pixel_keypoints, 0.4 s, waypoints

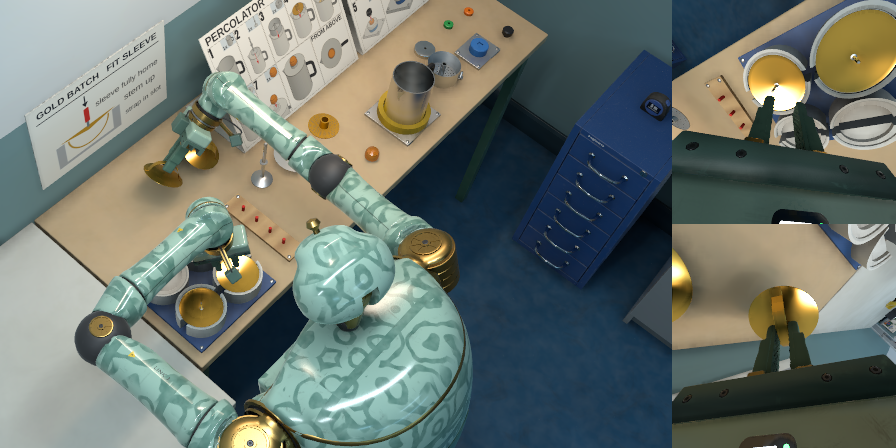R -359 -129 2006, -62 71 34, 22 57 -79, 12. L -221 79 1889, 4 39 92, -98 21 -4, 24. Base. Camera 2559, 13 -53 -84

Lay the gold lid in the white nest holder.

R378378486337437466338441469 L337552478358563484377551476 B500500500
